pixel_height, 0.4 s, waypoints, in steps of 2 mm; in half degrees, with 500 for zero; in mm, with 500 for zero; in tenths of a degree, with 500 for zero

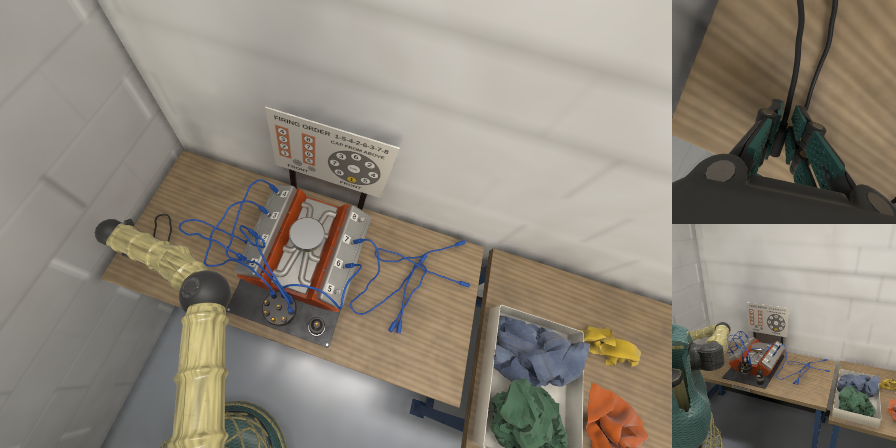R -636 1232 409, 2 100 8, 100 -2 -4, 15. Base. Camera 1303, 6 91 40, 100 -6 0

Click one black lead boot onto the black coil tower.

R166276055540499492493 B500500500
